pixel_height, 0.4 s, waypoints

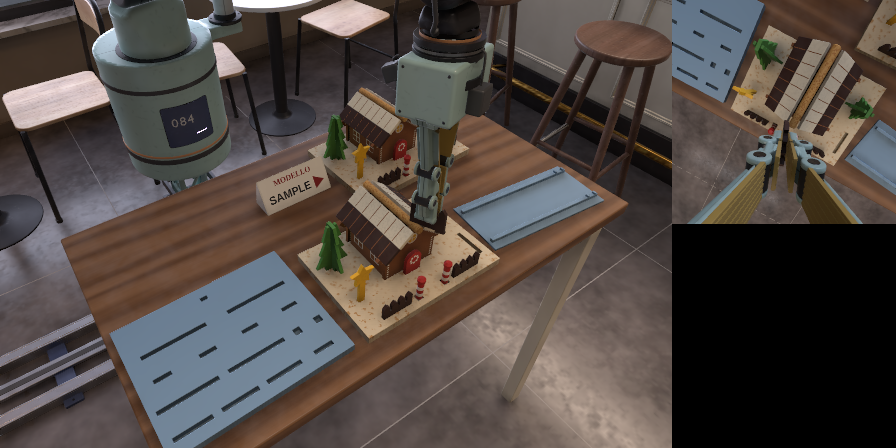R 139 538 587, 0 99 -13, 58 10 81, 6. Base. Camera 723, -1 70 71, 100 1 0

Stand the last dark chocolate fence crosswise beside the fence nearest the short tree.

R472200130497535499494 B500500500
